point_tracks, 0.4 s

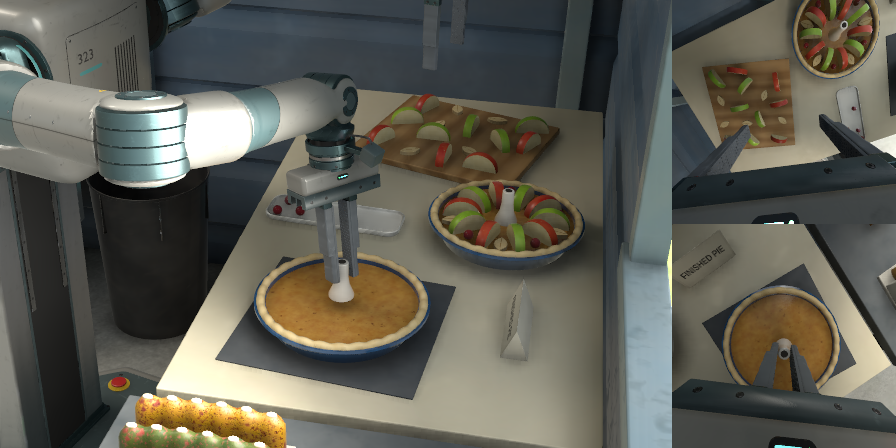R 8 67 1594, 8 92 38, -82 28 -50, 21. L 194 -313 1955, -1 86 51, -43 45 -78, 128. Base. Camera 958, 1 -86 -51
0: (333.8, 192.5, 1.548)
1: (352.2, 265.0, 1.604)
2: (328.9, 273.5, 1.583)
10: (447.6, -16.9, 1.894)
11: (428.1, 62.3, 1.897)
12: (457.3, 35.3, 2.013)
base: (0.000, 0.000, 0.000)

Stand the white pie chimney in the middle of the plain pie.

0: (334.2, 200.6, 1.559)
1: (351.7, 272.7, 1.613)
2: (330.2, 280.6, 1.594)
10: (447.7, -16.9, 1.894)
11: (428.2, 62.3, 1.897)
12: (457.3, 35.4, 2.013)
